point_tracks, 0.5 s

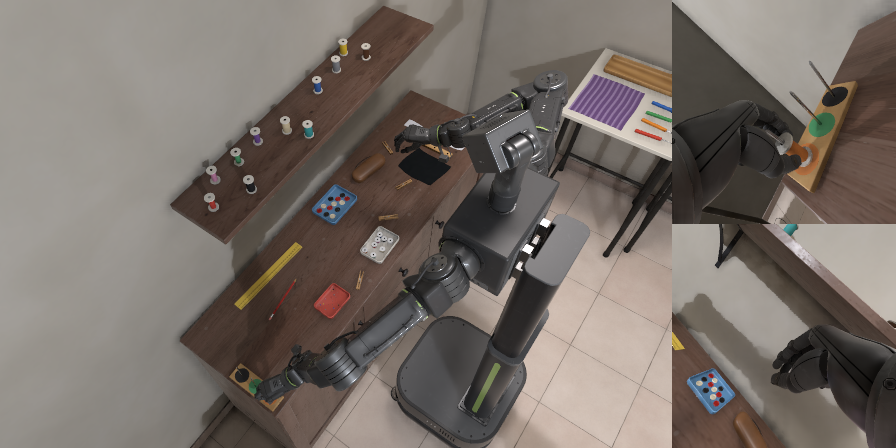R 205 -235 1733, -41 37 83, -86 -46 -22, 4, tips 12 31 105, 20 47 105, 5 48 105, -9 34 56, -18 33 50. L -200 505 1640, -16 60 79, 94 -16 31, 22, tips 15 -22 104, 20 -57 105, 6 -56 105, -9 -36 47, -18 -35 43. Base. Camera 1903, -7 -55 -83
0: (420.7, 128.6, 1.633)
1: (403.3, 150.2, 1.736)
2: (396.8, 146.4, 1.730)
3: (0.012, 0.031, 0.105)
4: (0.020, 0.047, 0.105)
5: (0.005, 0.048, 0.105)
6: (-0.009, 0.034, 0.056)
7: (-0.018, 0.033, 0.050)
10: (270.6, 377.4, 1.546)
11: (274.9, 390.9, 1.647)
12: (261.1, 394.5, 1.634)
13: (0.015, -0.022, 0.104)
14: (0.020, -0.057, 0.105)
15: (0.006, -0.056, 0.105)
16: (-0.009, -0.036, 0.047)
17: (-0.018, -0.035, 0.043)
base: (0.000, 0.000, 0.000)

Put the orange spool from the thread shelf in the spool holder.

0: (420.9, 128.5, 1.633)
1: (403.4, 150.1, 1.736)
2: (397.0, 146.3, 1.730)
3: (0.013, 0.031, 0.104)
4: (0.020, 0.048, 0.106)
7: (-0.017, 0.033, 0.050)
10: (270.9, 378.1, 1.551)
11: (272.7, 392.2, 1.649)
12: (263.9, 394.5, 1.641)
13: (0.014, -0.029, 0.102)
14: (0.019, -0.052, 0.104)
15: (0.005, -0.054, 0.104)
